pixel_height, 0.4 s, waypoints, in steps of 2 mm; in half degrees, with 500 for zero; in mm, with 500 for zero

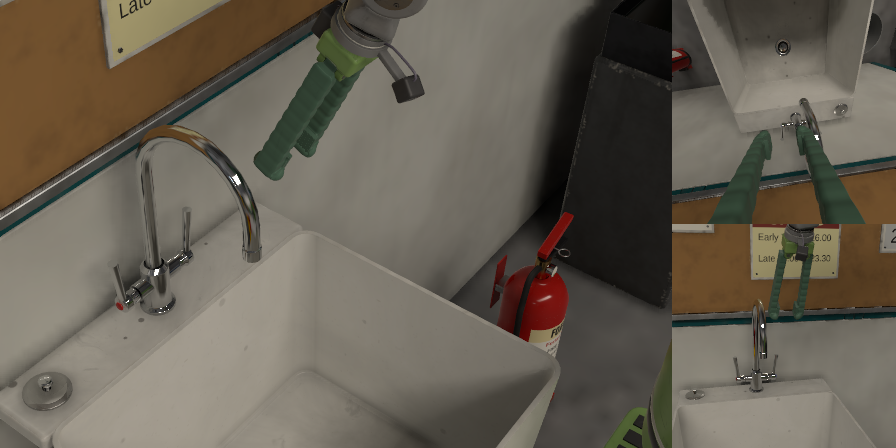R -34 803 1075, -36 90 23, -59 -3 -80, 44. Camera 2008, 2 65 76, 100 -3 0

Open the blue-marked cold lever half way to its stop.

R266157573494500504500
